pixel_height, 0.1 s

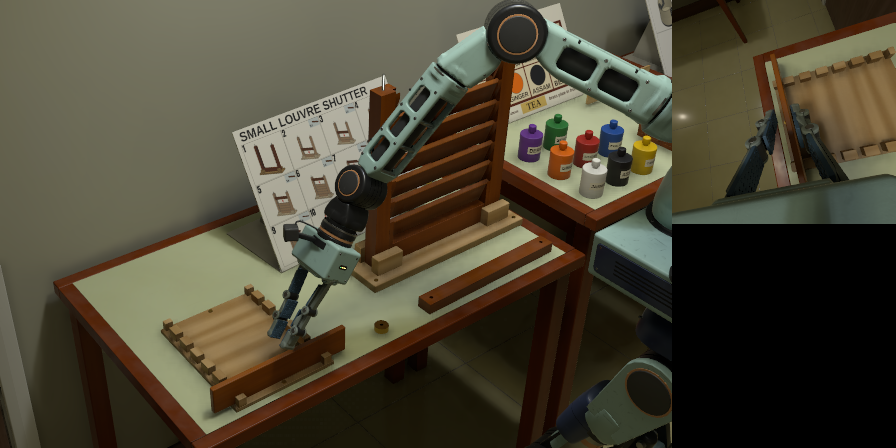R -78 1059 1282, -45 82 -35, -60 1 80, 26. Base. Camera 1169, 0 55 84, 100 -1 0

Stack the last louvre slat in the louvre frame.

R272349082500500500499 B500500500
